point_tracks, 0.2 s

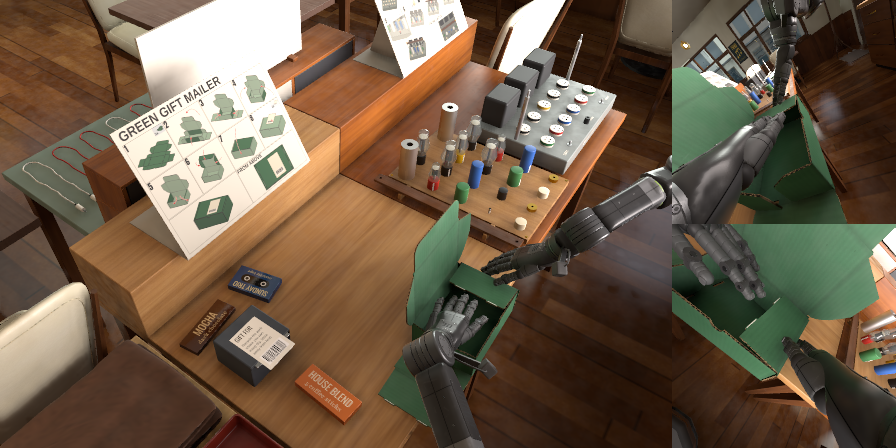R 436 151 1303, 18 78 60, -83 -21 52, 31, tips 57 103 75, 27 143 97, 4 154 102, -17 145 98, -40 123 86. L 254 256 1205, 19 55 82, -39 81 -45, 30, tips 56 -103 75, 27 -143 97, 4 -153 102, -17 -142 101, -40 -122 85. Base. Camera 1858, 0 -71 -70
0: (527.8, 249.6, 1.231)
1: (537.8, 292.2, 1.290)
2: (515.3, 286.1, 1.316)
3: (0.057, 0.103, 0.075)
4: (0.027, 0.143, 0.097)
5: (0.004, 0.154, 0.102)
6: (-0.017, 0.145, 0.098)
7: (-0.040, 0.123, 0.086)
10: (454.1, 321.5, 1.107)
11: (451.8, 355.3, 1.194)
12: (458.7, 334.1, 1.216)
13: (0.056, -0.103, 0.075)
14: (0.027, -0.143, 0.097)
15: (0.004, -0.153, 0.102)
16: (-0.017, -0.142, 0.101)
17: (-0.040, -0.122, 0.085)
base: (0.000, 0.000, 0.000)

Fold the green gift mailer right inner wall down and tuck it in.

0: (526.9, 251.3, 1.234)
1: (538.6, 293.5, 1.292)
2: (515.5, 287.6, 1.320)
3: (0.057, 0.101, 0.077)
5: (0.004, 0.153, 0.101)
7: (-0.039, 0.122, 0.086)
10: (471.0, 292.5, 1.106)
11: (458.8, 338.5, 1.173)
12: (463.7, 320.0, 1.206)
13: (0.056, -0.104, 0.075)
14: (0.027, -0.144, 0.096)
16: (-0.017, -0.145, 0.097)
17: (-0.040, -0.122, 0.086)
